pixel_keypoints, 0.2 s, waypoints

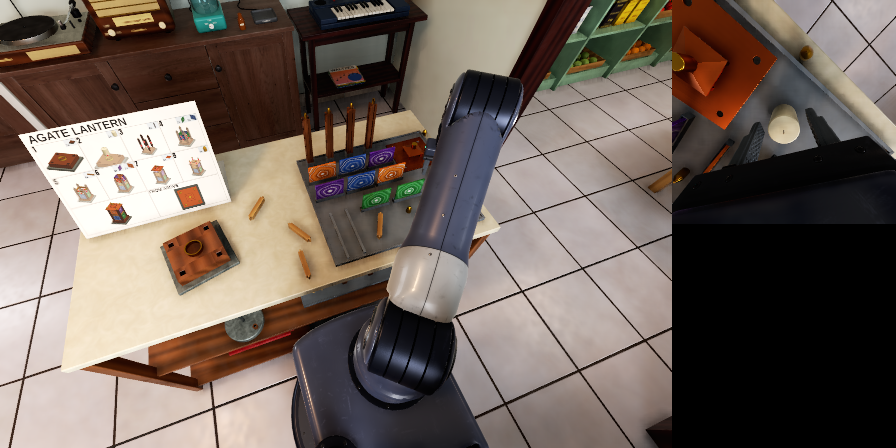R 322 -167 958, 4 48 88, 97 20 -15, 62. Base. Camera 757, 0 -55 -84

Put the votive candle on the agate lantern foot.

R609382501591420498605424504 B500500500
